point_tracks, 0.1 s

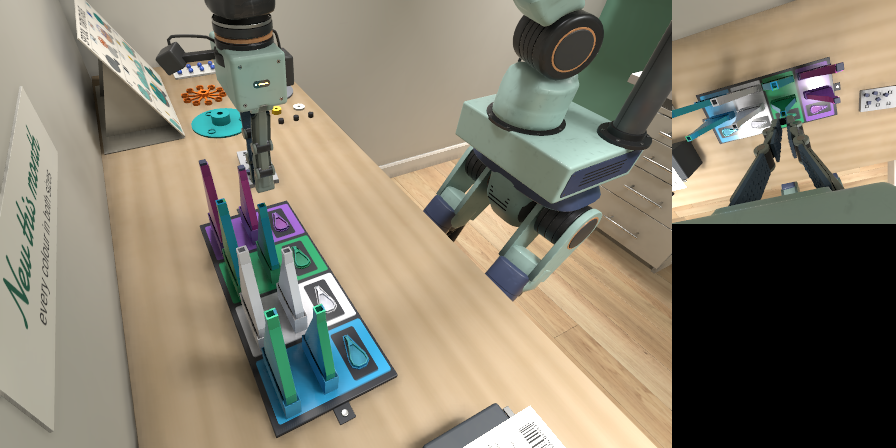R -107 -71 556, -3 73 69, -45 -62 64, 11. Base. Camera 543, 3 -73 -68
0: (250.4, 92.7, 0.474)
1: (263.9, 179.0, 0.546)
2: (256.8, 167.3, 0.566)
base: (0.000, 0.000, 0.000)

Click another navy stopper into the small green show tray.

0: (250.8, 94.8, 0.477)
1: (264.1, 180.2, 0.550)
2: (257.6, 169.5, 0.568)
